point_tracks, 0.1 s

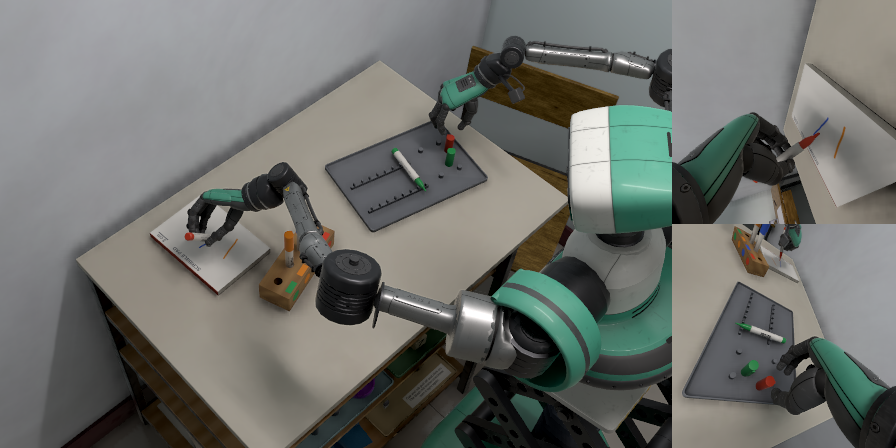R 261 -220 1921, -5 60 80, -98 12 -15, 28, tips 15 26 124, 23 68 126, 6 68 125, -10 40 66, -22 40 59. L -262 25 1715, -51 83 23, 73 56 -38, 10, tips 15 -34 124, 20 -59 125, 4 -59 125, -12 -58 122, -27 -56 110. Base. Camera 1486, 3 -59 -80
0: (460.2, 86.7, 1.825)
1: (461.2, 124.2, 1.925)
2: (440.9, 126.4, 1.917)
3: (0.015, 0.026, 0.124)
4: (0.023, 0.068, 0.126)
5: (0.006, 0.068, 0.125)
6: (-0.010, 0.040, 0.066)
7: (-0.022, 0.040, 0.059)
10: (233.7, 185.2, 1.686)
11: (209.7, 239.5, 1.709)
12: (199.7, 231.0, 1.720)
13: (0.015, -0.034, 0.124)
14: (0.020, -0.059, 0.125)
15: (0.004, -0.059, 0.125)
16: (-0.012, -0.058, 0.122)
17: (-0.027, -0.056, 0.110)
base: (0.000, 0.000, 0.000)

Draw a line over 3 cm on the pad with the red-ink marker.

3: (0.015, 0.026, 0.125)
6: (-0.010, 0.040, 0.065)
10: (233.8, 185.2, 1.687)
11: (208.2, 238.0, 1.711)
12: (201.5, 232.3, 1.719)
13: (0.014, -0.055, 0.116)
14: (0.020, -0.047, 0.121)
15: (0.004, -0.054, 0.123)
16: (-0.012, -0.055, 0.121)
